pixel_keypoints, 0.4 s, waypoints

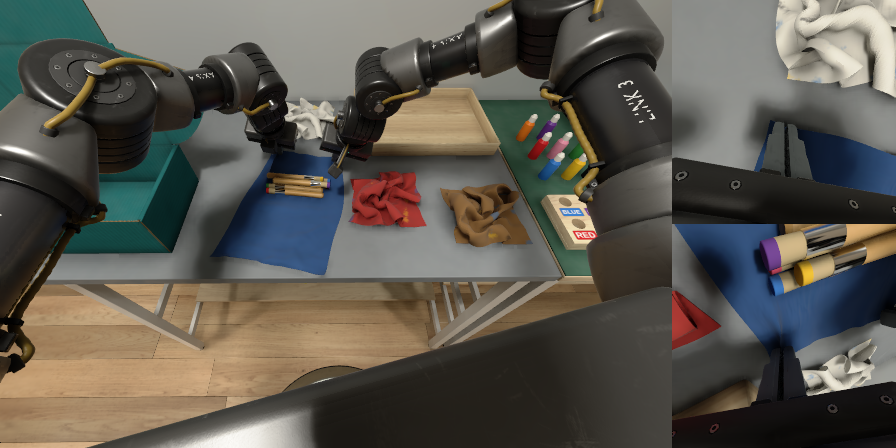R 3 -171 719, -22 10 97, -96 -21 -20, 2. L -153 -198 739, -7 14 99, 98 19 4, 2. Base. Head -14 55. Camera 514, 0 -57 -82

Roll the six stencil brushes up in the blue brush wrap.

R512370481505400485494395483 L432352481446387484434384484
